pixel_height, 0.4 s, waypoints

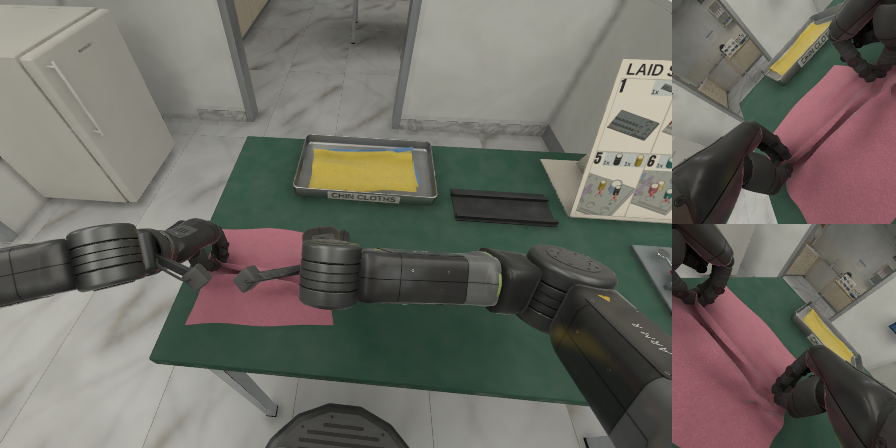R -32 500 291, 2 100 6, -13 -6 99, 0, tips 14 37 125, 23 44 124, 6 49 125, -10 40 61, -21 39 56. L -227 502 306, -1 100 6, -32 6 -94, 0, tips 16 -44 121, 21 -56 125, 5 -51 123, -10 -43 56, -22 -42 51. Base. Head 6 49. Camera 516, 0 78 62, 100 0 0

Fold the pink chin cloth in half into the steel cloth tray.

R319270012499500500500t506537481i494487493m498484490r500501495l500500497 L215263012500500500500t503475487i498519492m500513494r500500500l501501500 B500501500 E501500
